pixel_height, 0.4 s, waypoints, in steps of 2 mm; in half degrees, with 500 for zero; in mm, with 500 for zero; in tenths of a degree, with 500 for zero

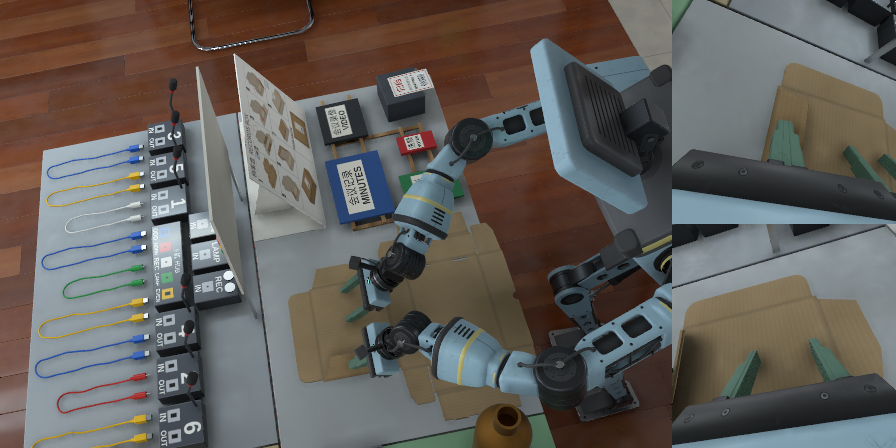R -132 1608 833, -68 73 -10, -15 0 99, 69. L -117 1592 671, -63 78 2, -16 -15 98, 0. Base. Camera 2407, -8 83 55, 99 10 0

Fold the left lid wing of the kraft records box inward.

R348305392501500497500 L353359404498501499500 B500500500
